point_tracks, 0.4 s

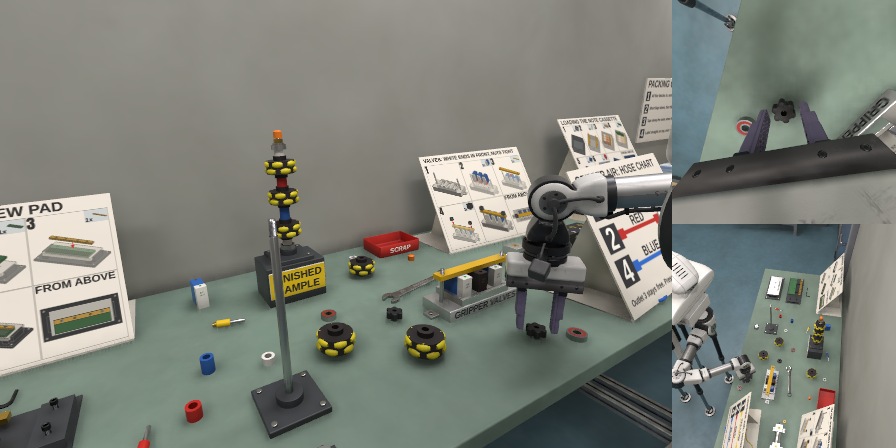R 351 173 637, 5 96 28, -93 -5 35, 42. Base. Camera 1238, -5 -96 -28
0: (543.2, 257.8, 0.603)
1: (556.1, 324.4, 0.626)
2: (516.3, 319.2, 0.648)
base: (0.000, 0.000, 0.000)

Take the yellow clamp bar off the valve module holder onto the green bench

0: (543.2, 209.1, 0.590)
1: (554.4, 279.0, 0.613)
2: (517.6, 274.9, 0.635)
